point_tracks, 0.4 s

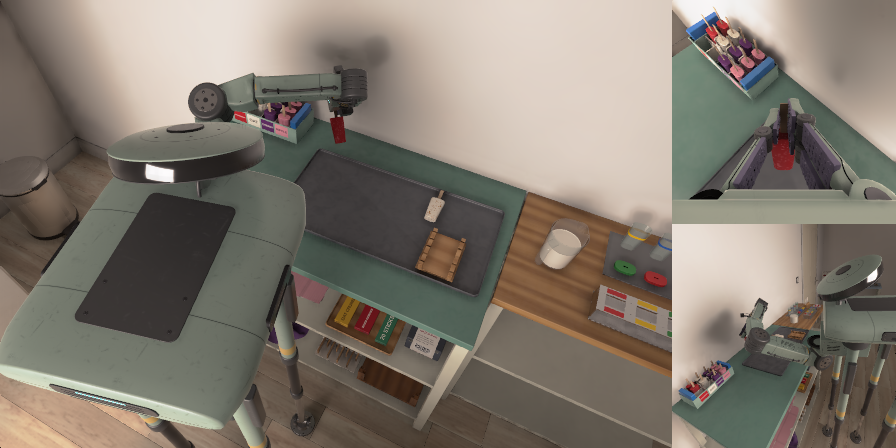R -1 -348 1406, -19 -3 98, 96 -22 18, 9. Base. Camera 1124, 2 -61 -79
0: (342.7, 96.7, 1.289)
1: (329.9, 107.1, 1.404)
2: (339.2, 105.4, 1.409)
base: (0.000, 0.000, 0.000)

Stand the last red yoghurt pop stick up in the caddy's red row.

0: (301.8, 90.1, 1.318)
1: (297.5, 90.9, 1.433)
2: (306.2, 90.6, 1.435)
